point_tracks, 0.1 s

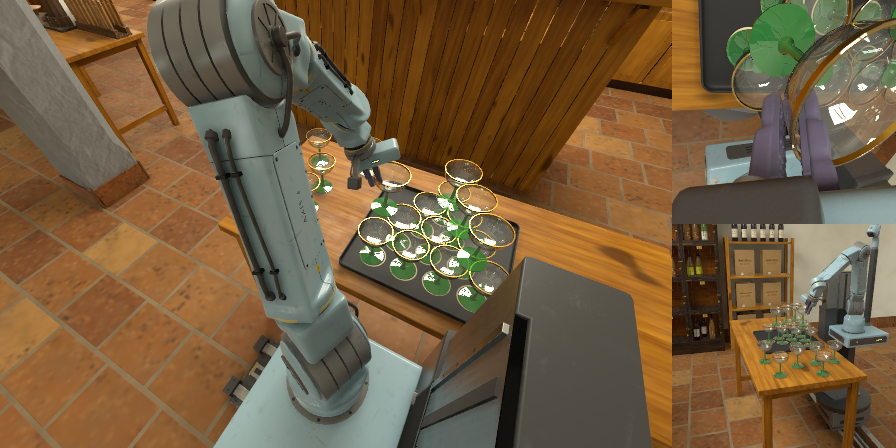R 90 -105 694, 39 60 70, 92 -23 -31, 9. Base. Camera 706, 0 -64 -76
0: (355.7, 139.7, 0.610)
1: (366.8, 181.2, 0.699)
2: (378.1, 177.9, 0.690)
base: (0.000, 0.000, 0.000)

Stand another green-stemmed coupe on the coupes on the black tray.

0: (376.5, 145.9, 0.587)
1: (387.2, 188.2, 0.673)
2: (395.7, 186.2, 0.666)
